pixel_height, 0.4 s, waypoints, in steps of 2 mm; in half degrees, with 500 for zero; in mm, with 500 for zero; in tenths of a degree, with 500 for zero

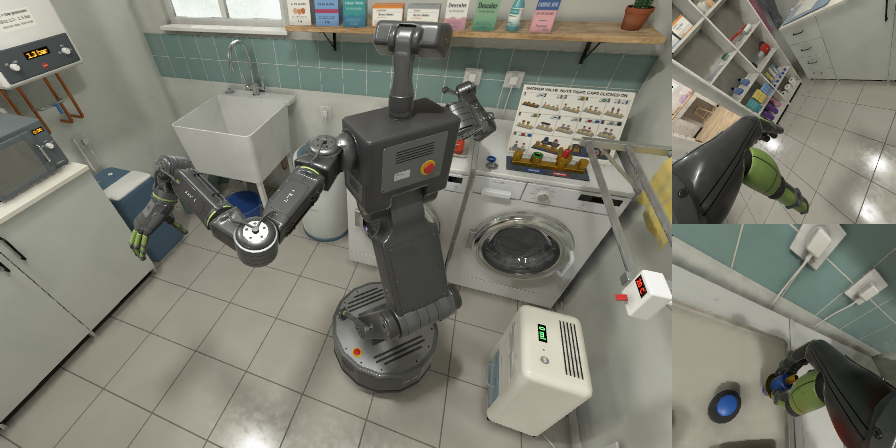R 602 775 1543, -1 100 0, 67 0 74, 17, tips 15 30 124, 24 62 125, 6 62 125, -10 40 61, -21 40 55. L -511 616 614, 1 100 0, 80 -1 60, 96, tips 15 12 123, 21 -106 124, 4 -106 125, -13 -107 122, -28 -104 102. Base. Camera 1700, -4 68 73, 100 5 0

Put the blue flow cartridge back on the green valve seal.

R474114489500500500485t501511497i499495498m500494497r500501497l500501498 L162240542500500500500 B500500500
